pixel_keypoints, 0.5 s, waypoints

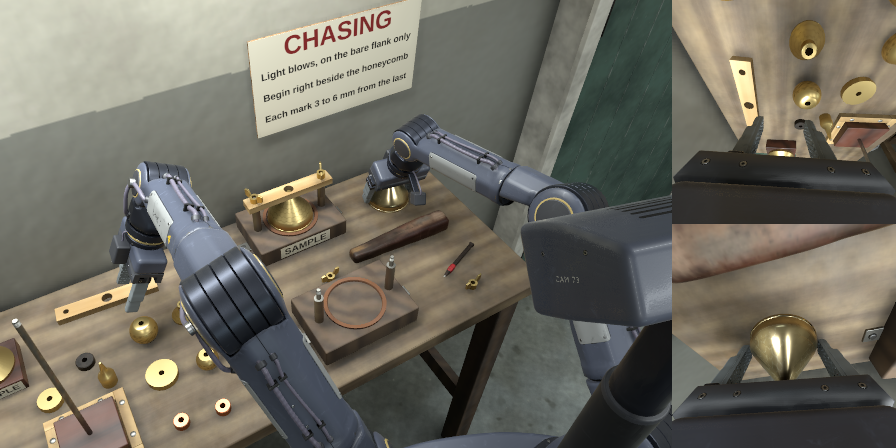R 114 -71 1257, -15 38 91, -93 25 -26, 91. L -351 113 975, -41 76 50, 44 65 -62, 55. Base. Camera 869, 1 -70 -72

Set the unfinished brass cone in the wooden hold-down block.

R565401479569435478532448484 L310519500 B500500500
